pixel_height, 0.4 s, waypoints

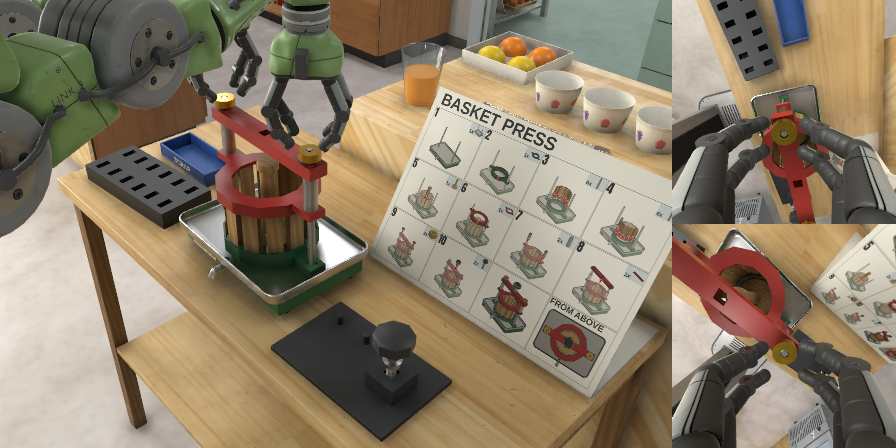R -35 449 841, 0 100 0, 99 0 -13, 32, tips 18 -24 147, 18 24 147, -18 24 146, -18 -24 146. L -175 455 1008, 0 100 0, 90 0 45, 33, tips 18 24 147, 18 -24 146, -18 -24 147, -18 24 146. Base. Camera 728, 0 58 81, 100 -1 0

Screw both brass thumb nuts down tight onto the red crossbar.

R288114290500498500500t500500500i500500500m500500500r500500500 L197067297500483500499t500500500i500500500m500500500r500500501 B500500500
